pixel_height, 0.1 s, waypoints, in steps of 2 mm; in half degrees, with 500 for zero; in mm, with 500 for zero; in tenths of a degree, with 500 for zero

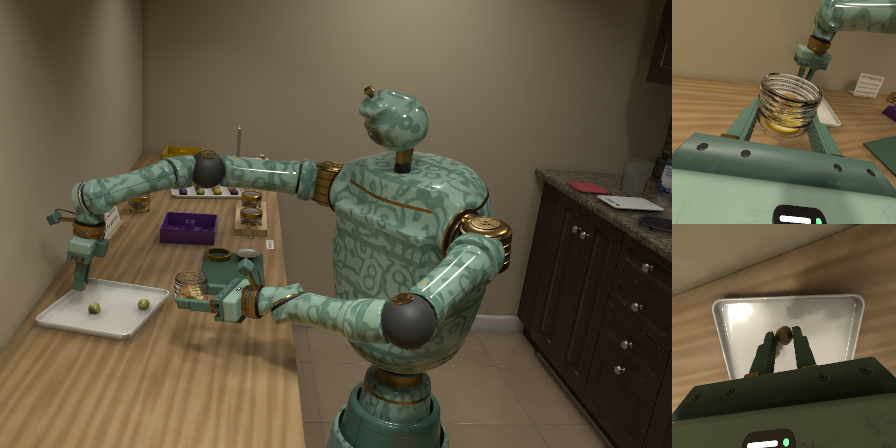R -525 660 1367, -15 99 0, -4 0 100, 24. L -242 598 1217, -96 12 24, 24 -1 97, 62. Base. Camera 1596, 3 32 95, 100 -10 0

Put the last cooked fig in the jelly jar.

R100270489500499500499 L191295499500500500490 B500500499
